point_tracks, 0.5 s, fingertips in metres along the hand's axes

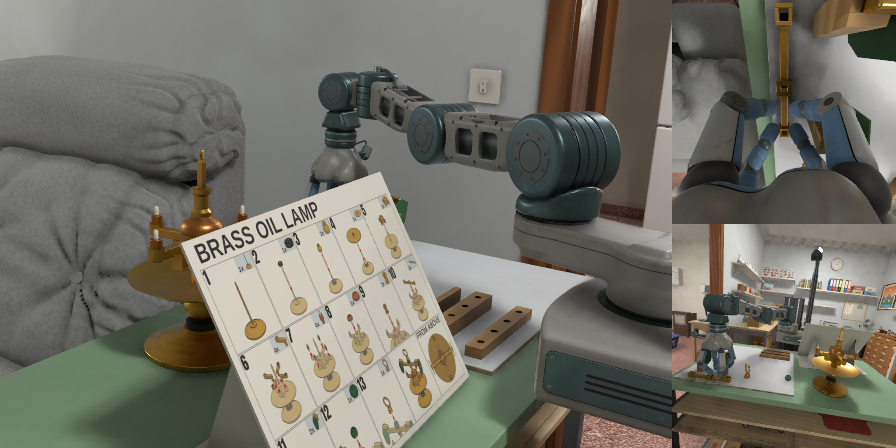R 2 7 1647, -4 96 26, 22 26 -94, 29, tips 0 -25 156, 22 0 155, 0 23 155, -22 0 155. Base. Camera 498, 4 -96 -26
0: (338.5, 165.4, 1.616)
1: (333.2, 223.3, 1.670)
2: (338.7, 230.1, 1.624)
3 thumb: (0.000, -0.025, 0.156)
4 index: (0.022, 0.000, 0.155)
5 middle: (0.000, 0.023, 0.155)
6 ring: (-0.022, 0.000, 0.155)
base: (0.000, 0.000, 0.000)

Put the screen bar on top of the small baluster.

0: (337.2, 182.0, 1.621)
1: (331.5, 238.5, 1.680)
2: (337.8, 246.9, 1.627)
3 thumb: (0.000, -0.028, 0.157)
4 index: (0.028, 0.000, 0.157)
5 middle: (0.000, 0.028, 0.158)
6 ring: (-0.028, 0.000, 0.157)
